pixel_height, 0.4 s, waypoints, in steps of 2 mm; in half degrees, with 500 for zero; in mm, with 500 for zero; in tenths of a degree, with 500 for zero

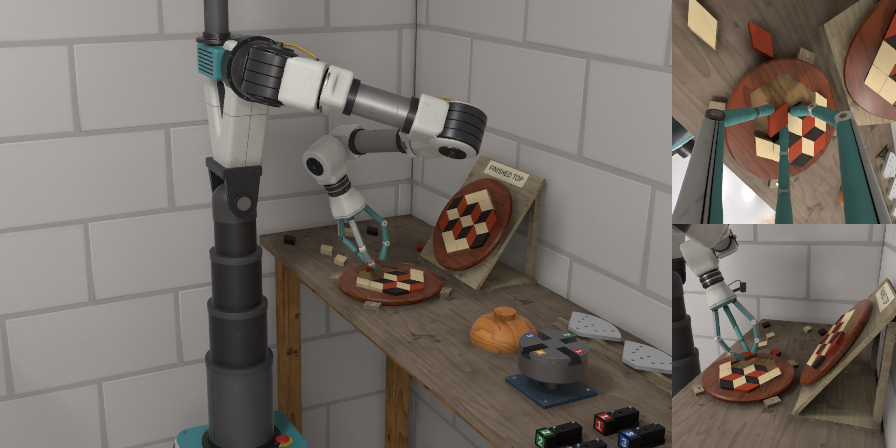R 94 741 2038, 42 90 14, 77 -27 -58, 29, tips 0 -23 199, 14 8 198, -20 12 199. Base. Camera 1596, 0 30 95, 100 0 0

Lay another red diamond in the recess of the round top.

R375265421501502500485t500504499i500500500m504495498 B500500500
